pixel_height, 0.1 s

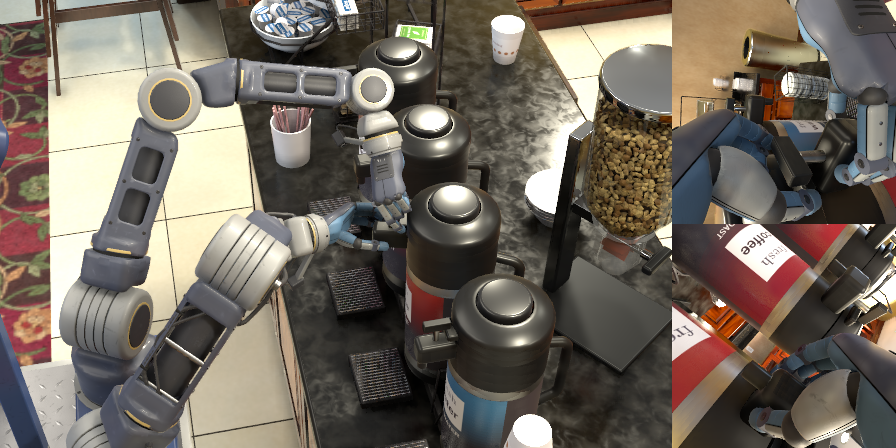R 60 1270 1269, 95 26 -16, 17 0 99, 28, tips 13 20 104, 19 60 105, 4 61 105, -10 61 102. L 88 1222 1264, 42 91 -5, 14 -1 99, 22, tips 13 -15 104, 12 -62 105, 5 -38 53, -8 -36 47. Camera 1614, -1 70 72, 100 2 0

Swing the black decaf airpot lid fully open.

R382235344500500500485t504536483i498478493m500487495r500495499 L401212403499500497485t502471491i504528490m500500500r500500500
